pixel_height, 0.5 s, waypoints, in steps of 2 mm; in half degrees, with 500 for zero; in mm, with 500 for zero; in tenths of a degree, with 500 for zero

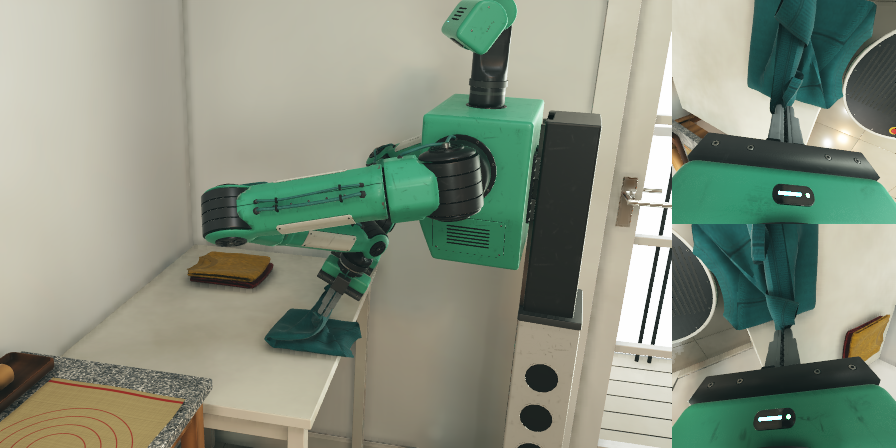R 24 692 1564, -43 90 10, -87 -44 20, 3. L -7 694 1421, -44 89 9, 87 45 -19, 3. Base. Camera 1586, 1 32 95, 100 -3 0

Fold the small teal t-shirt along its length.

R344300425502500510499 L331326424502500510499 B500500500
